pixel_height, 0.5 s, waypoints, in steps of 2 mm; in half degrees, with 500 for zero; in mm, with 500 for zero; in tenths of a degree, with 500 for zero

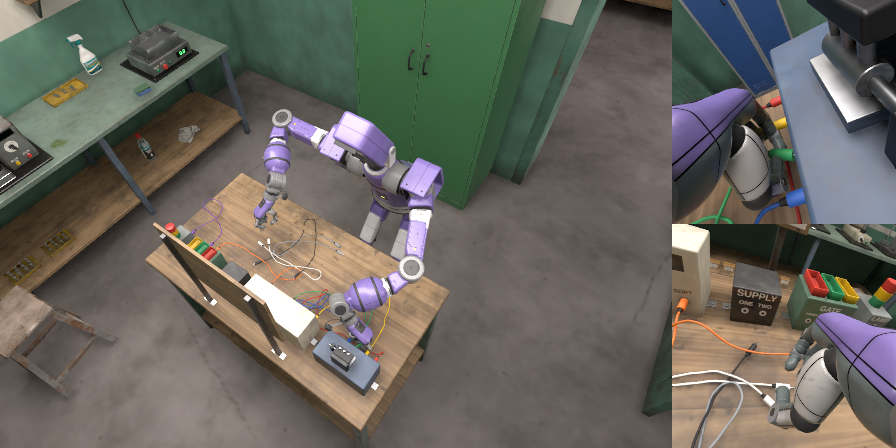R -417 1482 1069, 11 97 -21, -88 0 -48, 11, tips 17 28 106, 17 65 108, 7 44 74, -10 40 66. L -31 1578 548, -9 99 -12, -87 -1 50, 0, tips 11 -38 103, 19 -56 108, 7 -45 63, -11 -43 56. Base. Camera 2427, -6 81 58, 100 8 0

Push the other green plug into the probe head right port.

R267226472500500500499t500500500i500500500m500500500r500500500 L356347425500501500500t509483491i504519486m500500500r500500500 B500500500
